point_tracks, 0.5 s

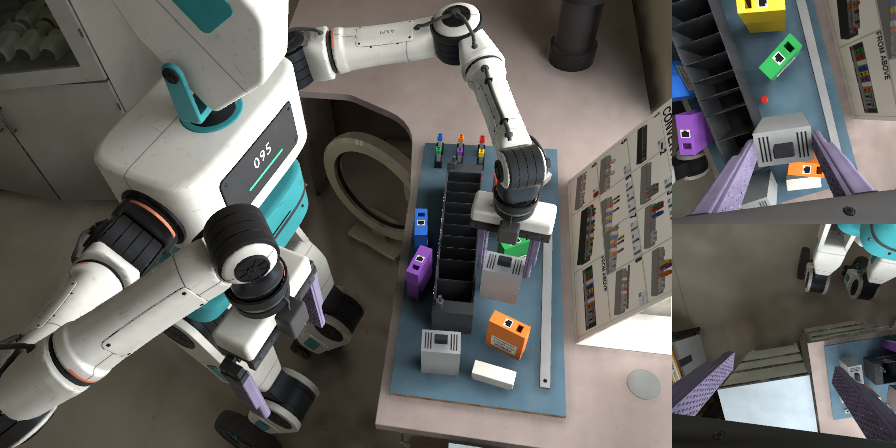R -62 177 798, 11 61 78, 48 -72 50, 128. L 306 74 1126, 12 61 78, 93 20 -30, 70. Base. Camera 1138, -11 -61 -78
0: (268.8, 313.9, 0.704)
1: (256.2, 410.3, 0.761)
2: (315.6, 314.3, 0.834)
10: (510.1, 223.1, 1.032)
11: (528.4, 269.0, 1.112)
12: (478.5, 258.0, 1.139)
base: (0.000, 0.000, 0.000)

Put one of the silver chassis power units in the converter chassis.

0: (268.5, 314.0, 0.704)
1: (255.9, 410.3, 0.761)
2: (315.4, 314.3, 0.834)
10: (466.6, 209.8, 1.009)
11: (484.7, 254.3, 1.095)
12: (441.6, 249.8, 1.111)
